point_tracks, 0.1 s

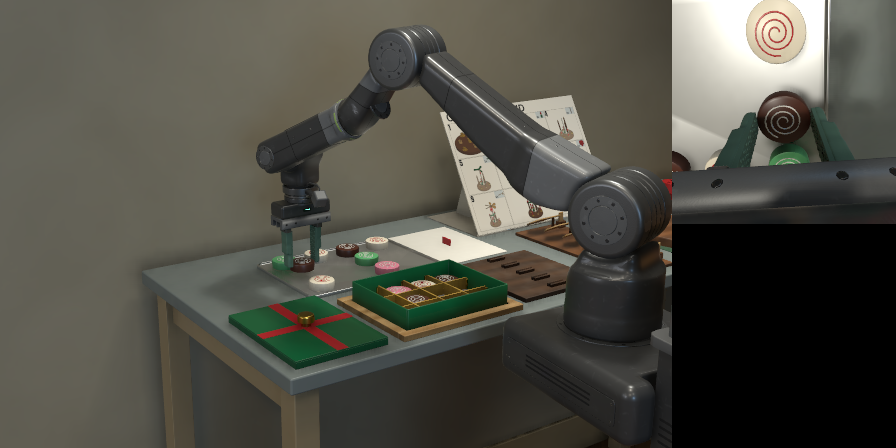R -68 68 1999, 1 96 29, -84 16 -51, 50. Base. Camera 685, -1 -96 -29
0: (299.5, 199.2, 1.965)
1: (315.8, 253.9, 2.017)
2: (285.7, 260.2, 1.981)
base: (0.000, 0.000, 0.000)

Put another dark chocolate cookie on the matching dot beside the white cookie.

0: (303.6, 184.9, 1.951)
1: (319.3, 240.4, 2.003)
2: (290.1, 246.3, 1.968)
